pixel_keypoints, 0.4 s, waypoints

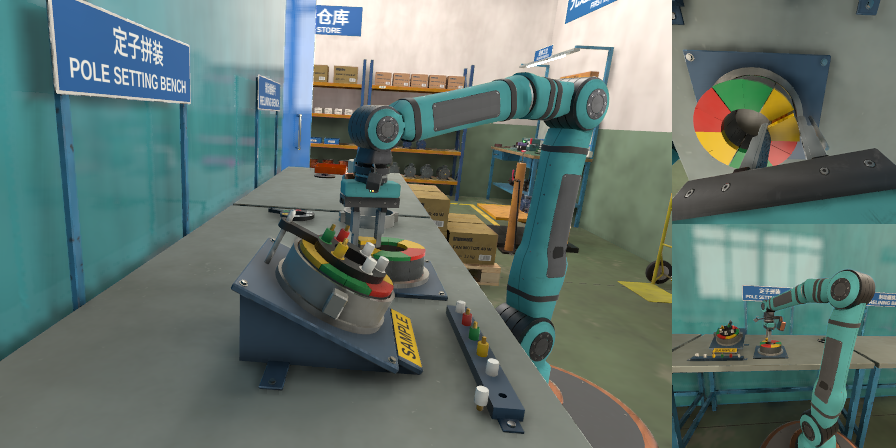R 61 34 904, -6 97 24, -98 -1 -22, 37. Base. Camera 321, 6 -97 -23

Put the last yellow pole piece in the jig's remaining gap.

R533446504539532502517532505 B500500500
